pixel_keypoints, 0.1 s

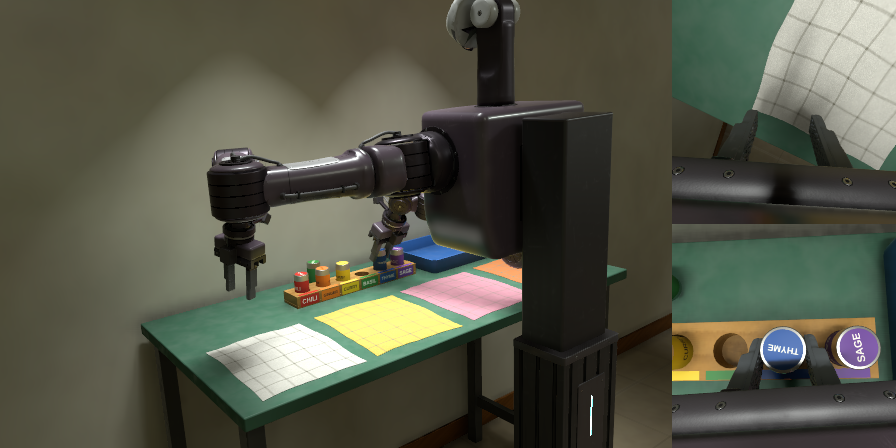R 129 93 1820, -25 77 59, 79 -19 58, 39. L -211 144 1358, -3 93 37, 80 24 -54, 52. Base. Camera 1412, -6 -97 -23

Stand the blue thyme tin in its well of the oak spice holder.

R554501501536550502549545499 L403521500 B500500500
